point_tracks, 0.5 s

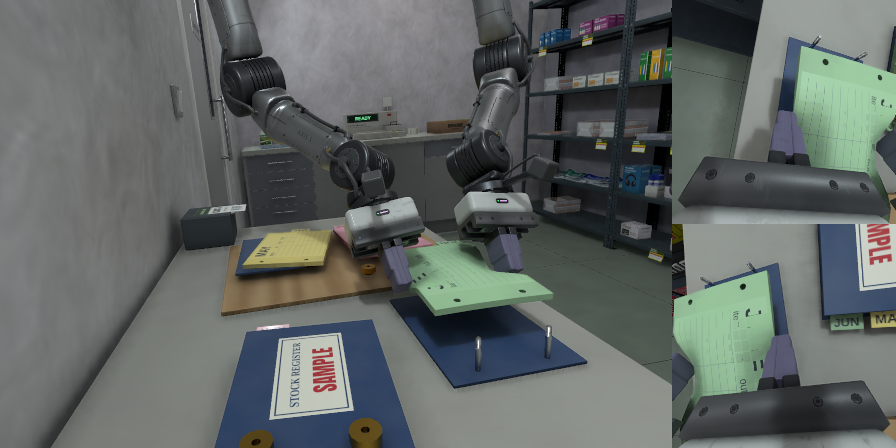R 84 72 536, 26 87 -41, -97 23 -13, 0. L 233 57 561, 8 89 -44, -98 -1 -19, 0. Base. Camera 1119, -7 -97 -25
0: (372.1, 199.9, 0.585)
1: (406.9, 276.9, 0.537)
2: (392.3, 280.7, 0.534)
10: (485.8, 189.4, 0.614)
11: (500.4, 265.5, 0.559)
12: (513.7, 265.3, 0.563)
base: (0.000, 0.000, 0.000)

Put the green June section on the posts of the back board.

0: (379.6, 206.9, 0.557)
1: (417.3, 288.8, 0.509)
2: (401.9, 292.9, 0.506)
10: (498.2, 195.5, 0.585)
11: (514.8, 276.3, 0.530)
12: (529.0, 276.1, 0.534)
